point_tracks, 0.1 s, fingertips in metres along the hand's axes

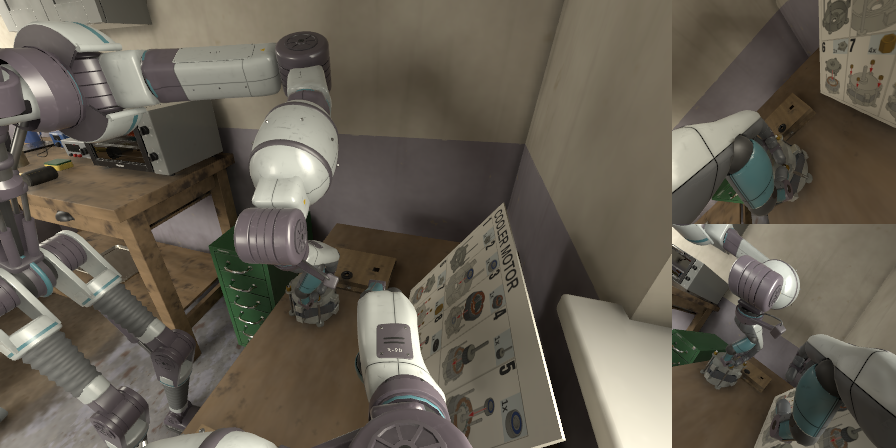R 62 164 437, 11 42 90, 7 -91 41, 19, tips 24 31 133, 25 86 135, 8 54 93. L -43 151 641, -11 82 57, -45 47 -76, 0, tips 24 -45 134, 27 -71 135, 8 -54 93. Base. Camera 535, -4 -86 -51
0: (380.6, 328.0, 0.329)
1: (378.0, 352.0, 0.429)
2: (378.4, 323.0, 0.445)
3 thumb: (0.024, 0.031, 0.133)
4 index: (0.025, 0.086, 0.135)
5 middle: (0.008, 0.054, 0.093)
10: (319.1, 251.4, 0.573)
11: (312.2, 298.3, 0.634)
12: (317.0, 292.1, 0.649)
13 thumb: (0.024, -0.045, 0.134)
14 index: (0.027, -0.071, 0.135)
15 middle: (0.008, -0.054, 0.093)
base: (0.000, 0.000, 0.000)

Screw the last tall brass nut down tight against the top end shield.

0: (380.4, 327.9, 0.330)
1: (377.8, 351.9, 0.430)
2: (378.2, 322.9, 0.447)
3 thumb: (0.024, 0.030, 0.133)
5 middle: (0.008, 0.055, 0.093)
10: (319.4, 251.8, 0.573)
11: (312.3, 298.4, 0.634)
12: (317.0, 292.1, 0.649)
13 thumb: (0.024, -0.043, 0.133)
14 index: (0.028, -0.067, 0.135)
